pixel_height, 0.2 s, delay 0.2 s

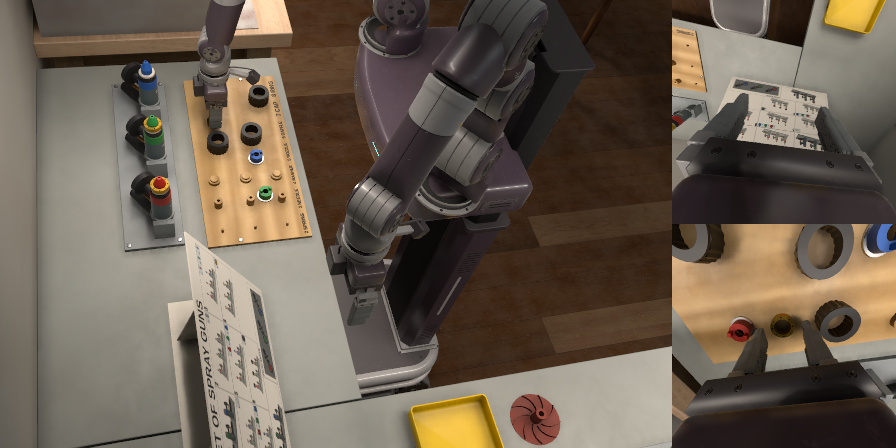R -102 1280 1149, 0 100 0, 22 0 -97, 50. L 165 957 527, 0 100 0, 23 -1 -97, 94. Base. Camera 1315, 12 82 56, 99 -15 0

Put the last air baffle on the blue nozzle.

R213117019 L348288358500500500500 B500500500
